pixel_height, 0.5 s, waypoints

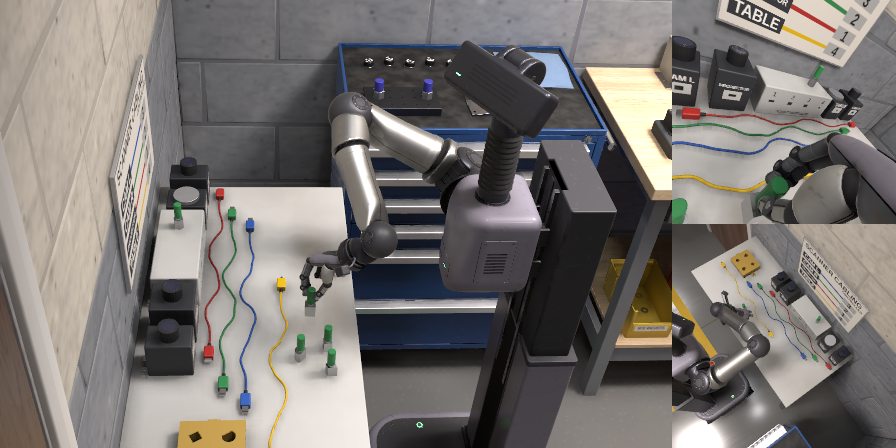R 11 1195 1210, -25 94 -25, -72 0 69, 9, tips 13 27 104, 20 49 105, 6 49 106, -8 34 48. Base. Camera 1311, 3 64 77, 100 -5 0

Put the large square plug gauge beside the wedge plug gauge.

R325316165500500500491t501513496i498493498m499493497r500501499 B500500500
